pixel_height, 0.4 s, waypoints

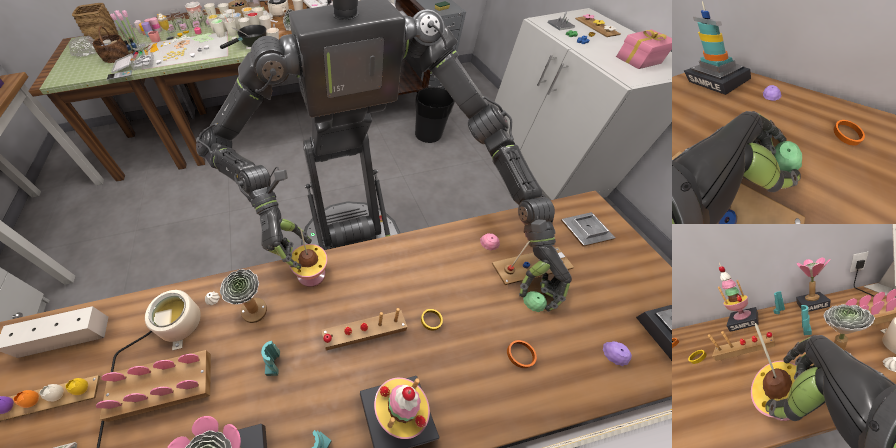R -128 716 474, 67 71 -20, -27 -1 -96, 43, tips 15 7 124, 15 87 125, 6 44 66, -10 42 58, -22 41 53. L 464 806 370, -42 73 -53, -78 0 62, 30, tips 16 -16 125, 15 -77 126, 6 -44 74, -10 -40 66, -21 -39 60. Base. Camera 820, -4 79 62, 100 6 0

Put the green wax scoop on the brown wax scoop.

R285247120500511499502t500499500i500501500m500500508r500499506l500499504 L536298014500500500485t500489497i502516497m500500497r500500497l501500497 B500500500
